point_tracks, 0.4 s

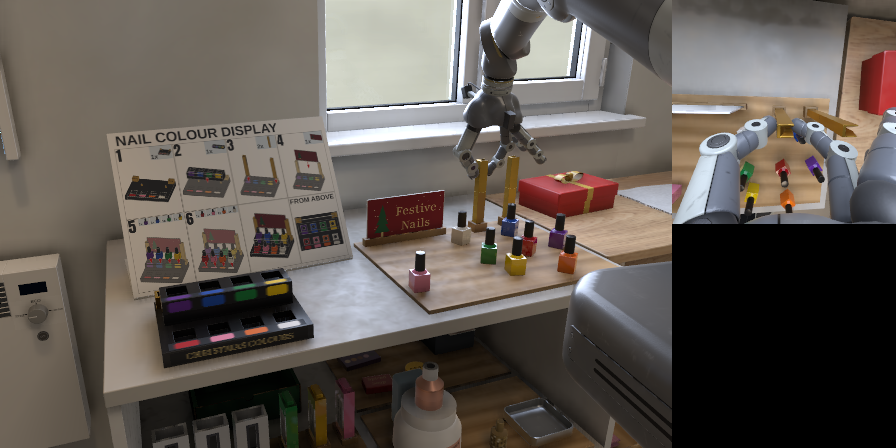R 314 -121 1220, 0 81 59, 93 -21 29, 17, tips 0 -21 176, 30 125 157, 0 18 178, -30 124 157. Camera 1260, -1 -94 -34
0: (490.5, 114.9, 1.149)
1: (474.0, 167.9, 1.215)
2: (488.7, 164.8, 1.226)
3: (0.000, -0.021, 0.176)
4: (0.030, 0.125, 0.157)
5: (0.000, 0.018, 0.178)
6: (-0.030, 0.124, 0.157)

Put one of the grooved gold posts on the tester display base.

0: (491.2, 91.7, 1.131)
1: (477.8, 146.1, 1.199)
2: (486.0, 144.5, 1.205)
3: (0.000, 0.006, 0.163)
4: (0.030, 0.112, 0.167)
5: (0.000, -0.021, 0.156)
6: (-0.030, 0.112, 0.167)
